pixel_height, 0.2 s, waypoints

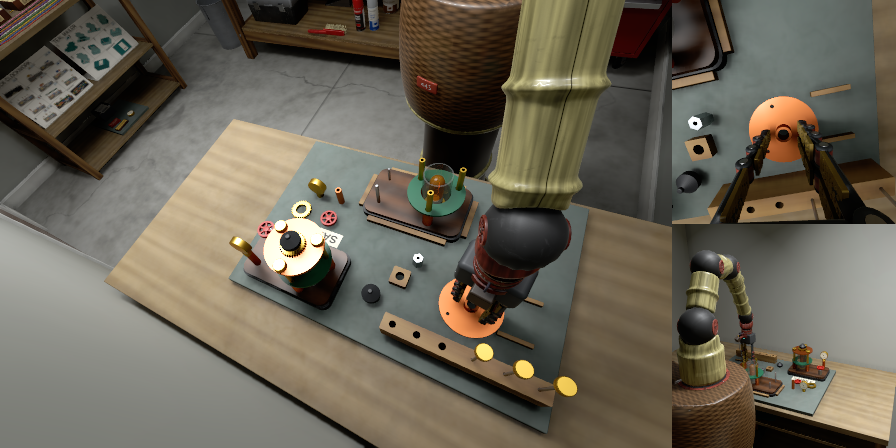R 139 615 166, 0 100 1, 81 1 -59, 42. Base. Camera 668, -16 85 50, 98 19 0

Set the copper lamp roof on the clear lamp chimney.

R472302045500500500500 B500501500
